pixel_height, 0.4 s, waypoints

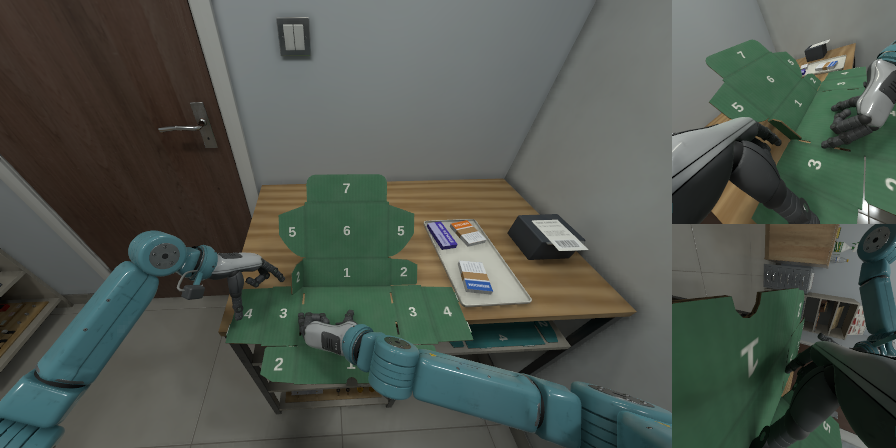R -28 539 288, -6 56 82, -100 -1 -6, 69, tips 15 -13 122, 16 98 126, 6 43 75. L -165 491 310, 25 95 -19, -62 0 -78, 72, tips 15 12 123, 16 -106 123, 6 -44 74. Base. Head -2 42. Camera 551, 0 67 74, 100 0 0

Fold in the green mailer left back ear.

R325318000497501499485t515505501i505492502m500500500 L259293059499498499501t500500500i500499500m500501500 B500500500
